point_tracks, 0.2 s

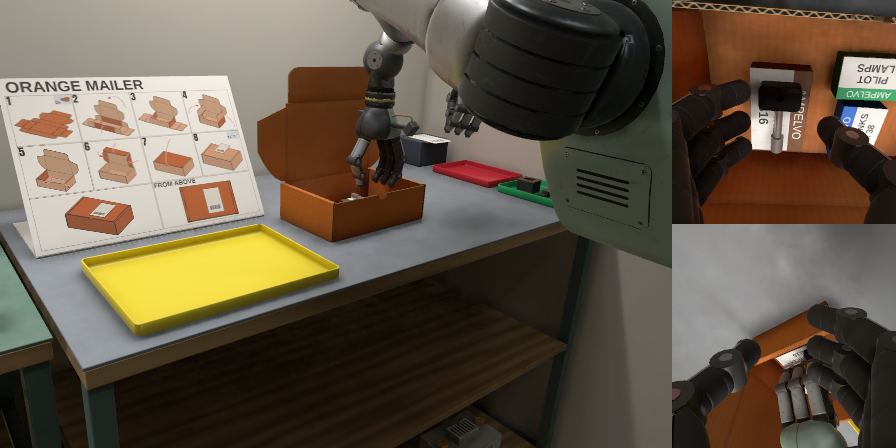R 248 -209 1153, -24 89 39, 17 43 -89, 32, tips 0 -26 145, 23 24 147, 0 24 147, -23 24 147. L 76 -92 1133, -6 94 33, -76 17 -62, 46, tips 0 33 145, 23 -31 147, 0 -31 147, -23 -30 147. Base. Camera 367, 5 -94 -33
0: (473.9, 64.7, 1.107)
1: (449.9, 119.1, 1.176)
2: (458.9, 125.9, 1.130)
3: (0.000, -0.026, 0.145)
4: (0.023, 0.024, 0.147)
5: (0.000, 0.024, 0.147)
6: (-0.023, 0.024, 0.147)
10: (377.1, 118.8, 1.093)
11: (360.1, 179.7, 1.112)
12: (383.5, 175.9, 1.153)
13: (0.000, 0.033, 0.145)
14: (0.023, -0.031, 0.147)
15: (0.000, -0.031, 0.147)
16: (-0.023, -0.030, 0.147)
base: (0.000, 0.000, 0.000)

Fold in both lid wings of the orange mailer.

0: (461.2, 51.5, 1.119)
1: (435.1, 105.1, 1.188)
2: (446.2, 112.2, 1.144)
10: (370.7, 95.6, 1.067)
11: (352.9, 158.1, 1.089)
12: (378.8, 155.5, 1.125)
13: (0.000, 0.032, 0.145)
14: (0.023, -0.030, 0.147)
15: (0.000, -0.030, 0.147)
16: (-0.023, -0.029, 0.147)
